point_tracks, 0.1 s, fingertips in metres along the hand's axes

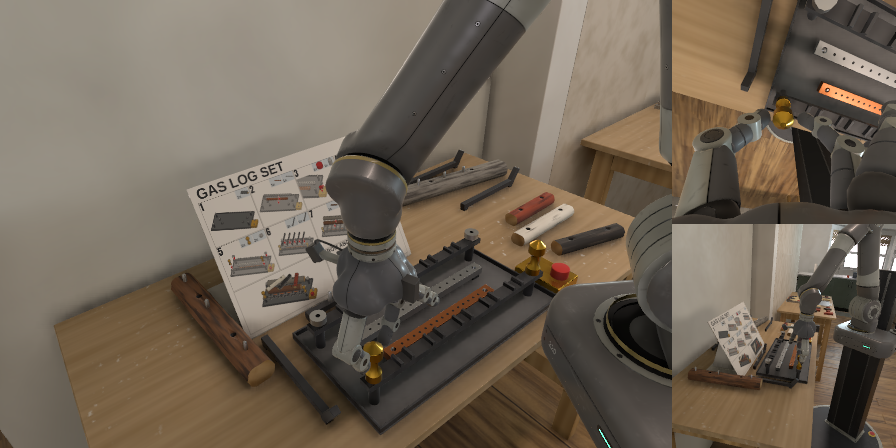R 55 177 672, 6 84 55, 60 -46 65, 37, tips 0 -31 176, 30 123 158, 0 29 178, -30 124 158. Base. Camera 644, -6 -84 -54
0: (371.5, 281.5, 0.606)
1: (361.5, 357.6, 0.653)
2: (383.0, 332.7, 0.690)
3 thumb: (0.000, -0.031, 0.176)
4 index: (0.030, 0.123, 0.158)
5 middle: (0.000, 0.029, 0.178)
6 ring: (-0.030, 0.124, 0.158)
base: (0.000, 0.000, 0.000)

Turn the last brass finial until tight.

0: (371.4, 281.2, 0.607)
1: (369.3, 359.9, 0.649)
2: (375.5, 330.4, 0.695)
3 thumb: (0.000, -0.030, 0.176)
4 index: (0.030, 0.125, 0.157)
